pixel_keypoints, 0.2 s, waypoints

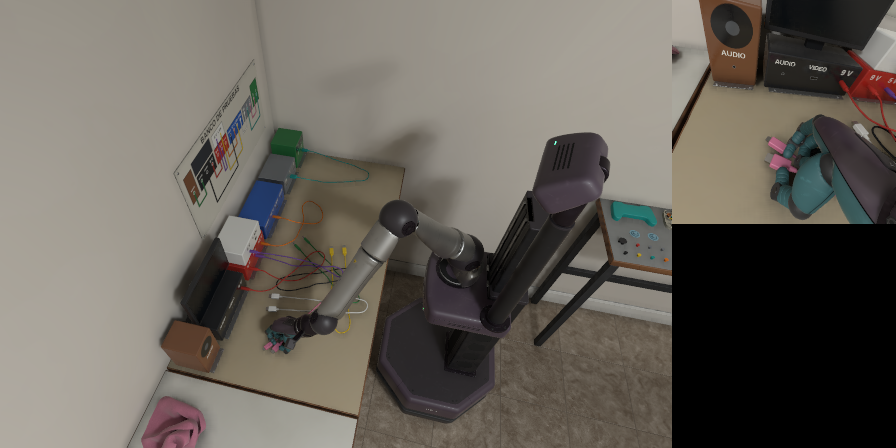R -182 384 1257, -25 81 54, -79 -49 37, 5, tips 17 32 106, 18 61 107, 7 43 72, -10 40 64, -22 39 58. Base. Camera 1220, 0 -63 -78

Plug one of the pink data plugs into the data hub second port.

R448643500443684502439680499t501504499i501496499m500500497r500500497l501500497 B500500500
